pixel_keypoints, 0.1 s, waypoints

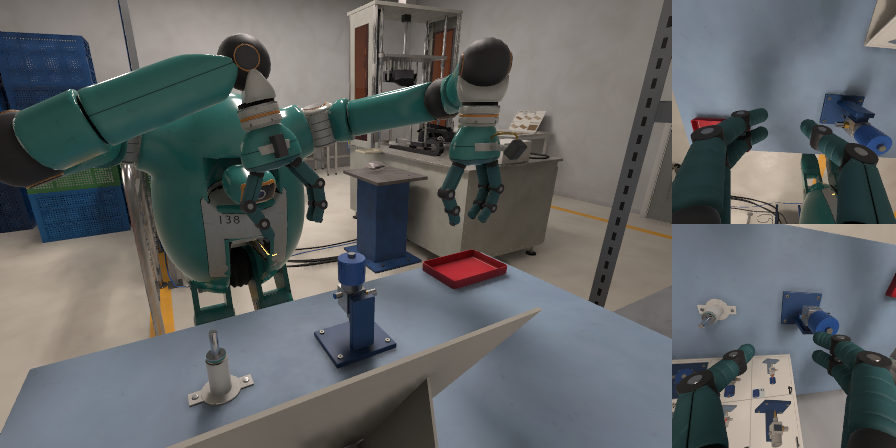R -69 -4 556, 24 93 29, 81 -36 46, 64, tips 0 -41 146, 12 40 147, -12 40 147. L 224 -18 608, 1 94 33, -89 16 -43, 36, tips 0 27 146, 12 -26 147, -12 -26 147. Base. Camera 424, -1 -94 -33

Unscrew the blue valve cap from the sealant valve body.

R493375527479496532518480533t500501500i500500500m500500500 L637376499616487496642479500t500500500i500500500m500500500 B500500500
